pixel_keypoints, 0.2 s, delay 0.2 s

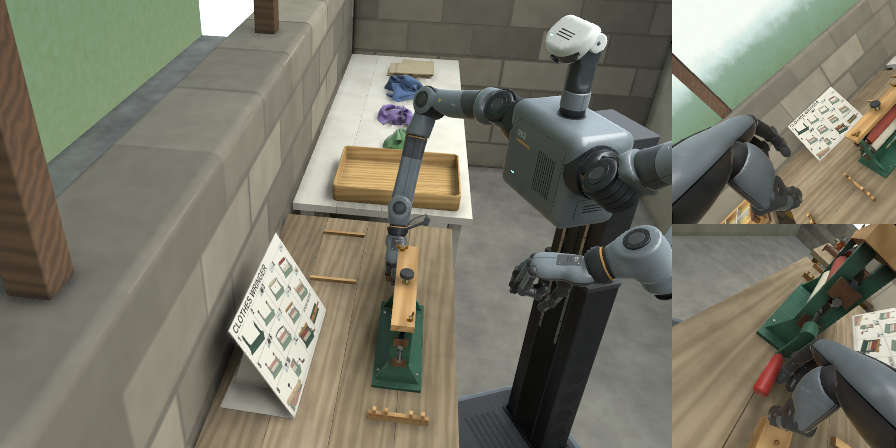R 198 165 1959, -1 77 64, -15 63 -76, 30, tips 17 24 123, 26 70 124, 6 70 125, -13 40 67. L 358 136 1138, -29 75 60, 88 45 -13, 26, tips 16 -18 124, 26 -75 125, 6 -44 75, -13 -40 67. Base. Camera 1225, 2 -85 -53

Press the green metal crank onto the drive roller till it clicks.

R563533500560566502559585498t500500500i500501501m500499500r500500501 L724538500701615500681600500t500500500i500500500m500500500r500500500 B500500500
